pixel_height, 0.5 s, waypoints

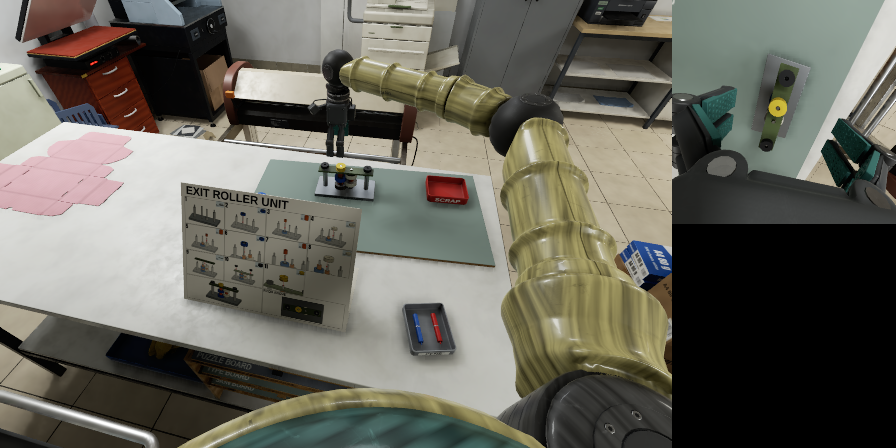R 6 548 875, 0 100 0, 14 0 99, 112. Base. Head -24 46. Camera 726, 0 72 70, 100 0 0

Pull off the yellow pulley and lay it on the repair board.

R340156143500500499462 B500500500 E500500
